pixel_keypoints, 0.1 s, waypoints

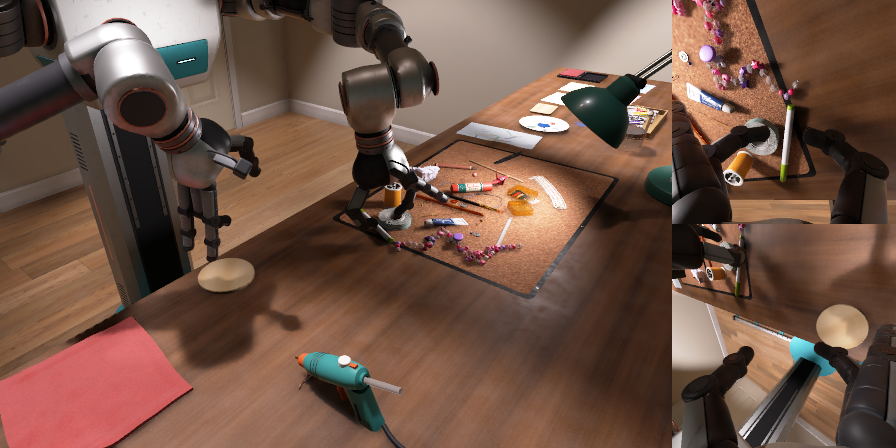R -146 -45 722, 30 44 85, -43 85 -29, 70, tips 0 -45 144, 23 101 131, 0 43 146, -23 101 131. L 91 -7 850, 19 80 57, -88 39 -25, 34, tips 0 30 130, 23 -103 129, 0 -22 131, -23 -103 129. Camera 475, -2 -86 -52

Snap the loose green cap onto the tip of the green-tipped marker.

R358384501417415502387493499t500499500i500503497m500500500r500502498 L546346488534455484577427494t500515514i500501501m500483513r500501501
